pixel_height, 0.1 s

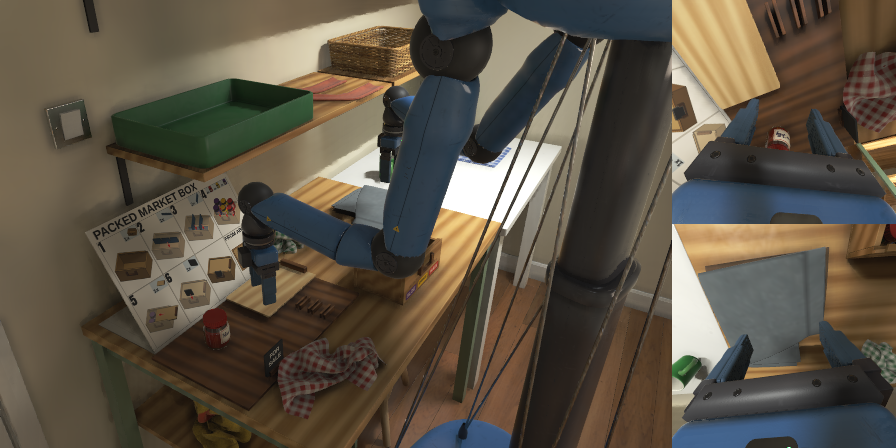R 172 638 1484, 0 100 0, -46 0 -89, 94. L -160 704 972, 0 100 0, 45 0 -89, 68. Base. Camera 815, 0 48 88, 100 0 0

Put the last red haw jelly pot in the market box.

R391171177 L249295109499484500496 B500500500
